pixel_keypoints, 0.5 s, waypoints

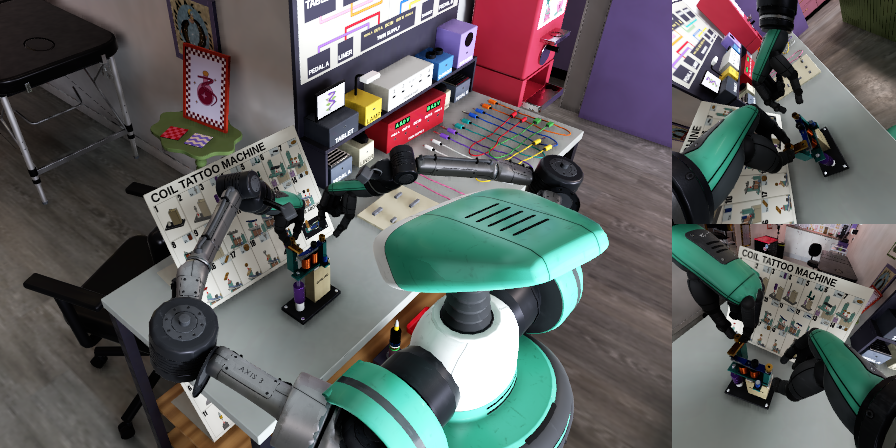R -13 6 1321, -32 88 35, -74 -46 48, 14, tips 15 26 125, 15 67 125, 7 43 74, -10 40 66, -21 39 60. L -93 27 1271, 4 75 66, -60 54 -59, 2, tips 15 -33 124, 16 -57 126, 7 -45 63, -11 -43 56, -22 -42 51. Base. Camera 1950, 0 -76 -65

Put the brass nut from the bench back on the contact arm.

R511428500498507501488498499t500500500i500500500m500500500r500500499l500500500 L450453501453522502457516500t502487496i502511495m500500500r500500500l501500500 B500500500
